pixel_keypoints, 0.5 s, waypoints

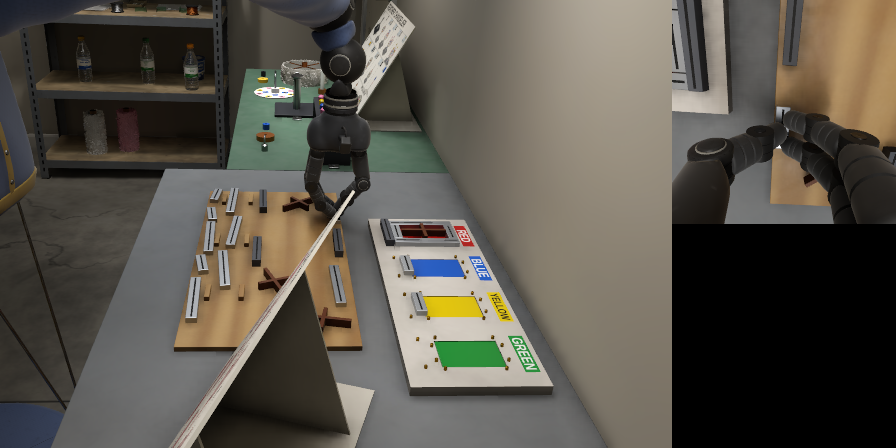R -2 -36 1282, -5 90 44, -100 -1 -9, 0, tips 0 -8 176, 15 8 178, -15 8 178. Base. Camera 561, 4 -90 -43

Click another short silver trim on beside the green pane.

R504360480506454481496454481t500515493i500488495m500488495 B500500500
